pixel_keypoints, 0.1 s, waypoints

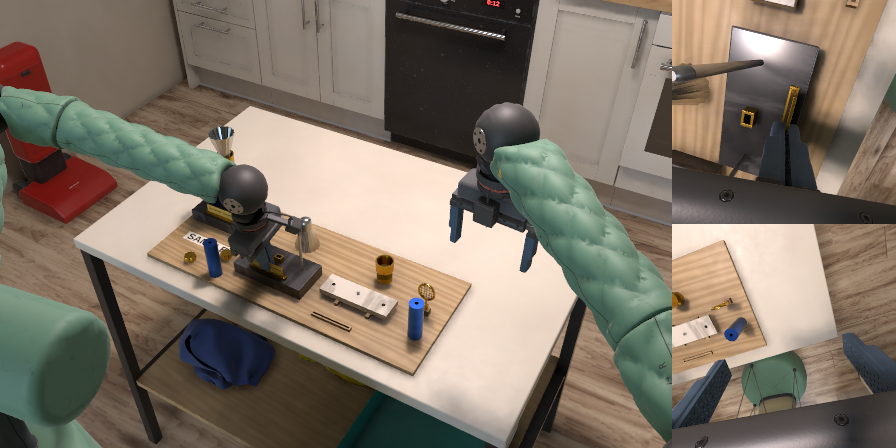R 241 37 1095, 3 77 64, 80 36 -48, 110. L -137 76 1385, 12 65 75, -51 69 -52, 2. Camera 1013, -3 -77 -64

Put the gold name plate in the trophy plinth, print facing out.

R661443500 L416497501427562502431553500
